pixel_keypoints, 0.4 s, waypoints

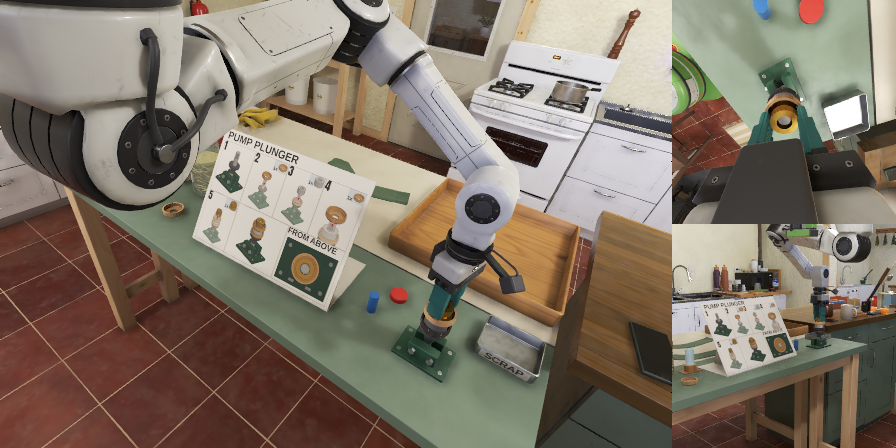R 193 144 632, -10 81 58, 76 -31 57, 37. Base. Camera 609, 11 -81 -58

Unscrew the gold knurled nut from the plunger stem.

R626543498595634490615604508 B500500500
